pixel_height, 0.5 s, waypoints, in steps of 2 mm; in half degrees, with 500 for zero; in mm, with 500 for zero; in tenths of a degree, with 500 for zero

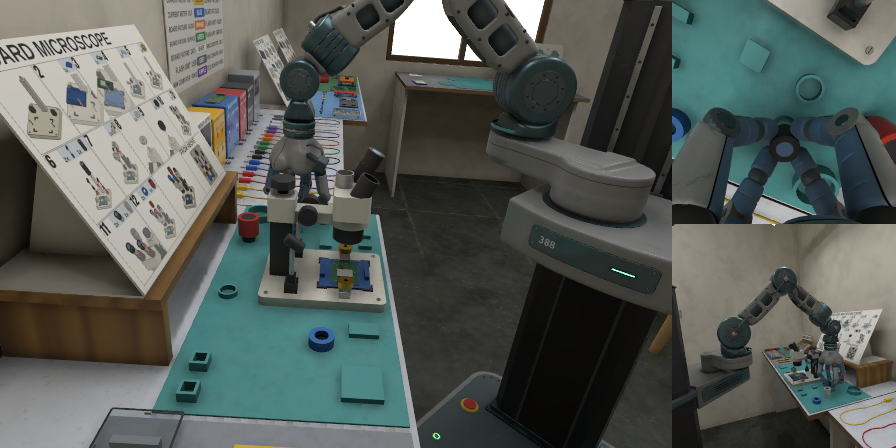R -53 390 848, 0 100 0, -96 0 27, 23, tips 0 -21 157, 22 0 157, 0 21 157, -21 0 157. Base. Camera 1215, 3 43 90, 100 -7 0

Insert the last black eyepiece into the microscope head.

R296190436500498501486t500507497i488500494m500489494r513500494 B500500500
